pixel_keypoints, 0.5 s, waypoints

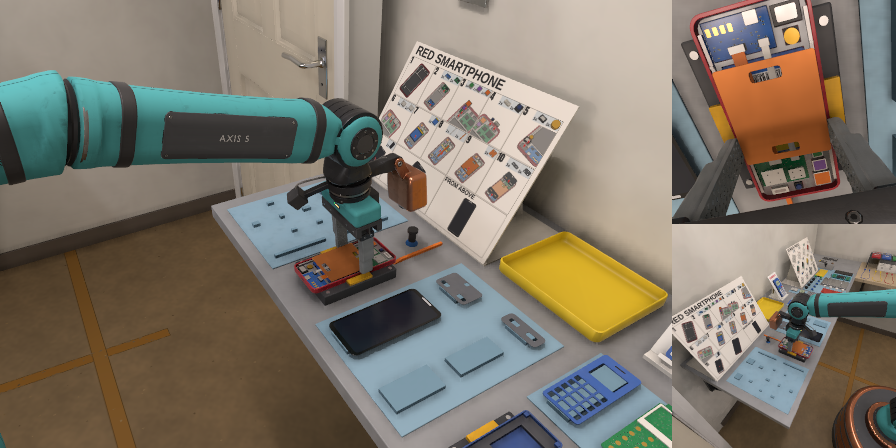R 29 48 908, 7 80 60, -49 -49 72, 69. Camera 594, 0 -82 -57

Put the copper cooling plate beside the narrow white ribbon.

R511453500528562502502523498
